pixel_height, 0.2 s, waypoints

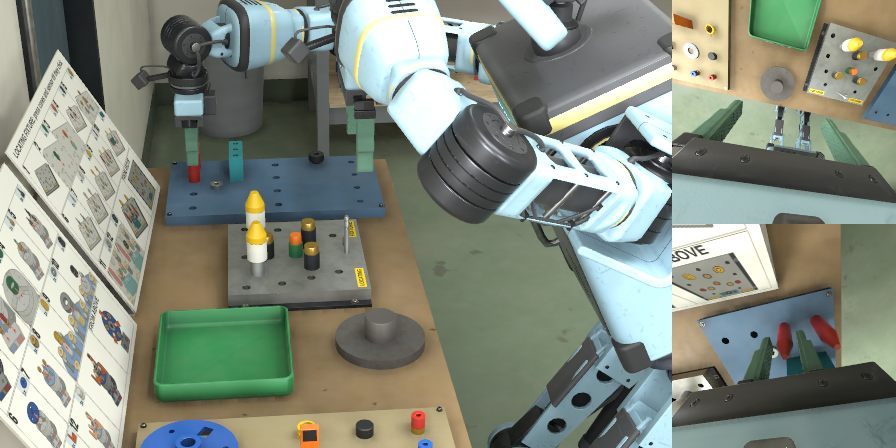R -254 801 1799, -1 100 1, -9 -1 100, 34. L 28 574 1320, 0 100 0, -9 0 100, 110. Base. Camera 855, 0 46 89, 100 0 0

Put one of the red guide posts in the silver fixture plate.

R192153053500500500466 L358142281 B500500500
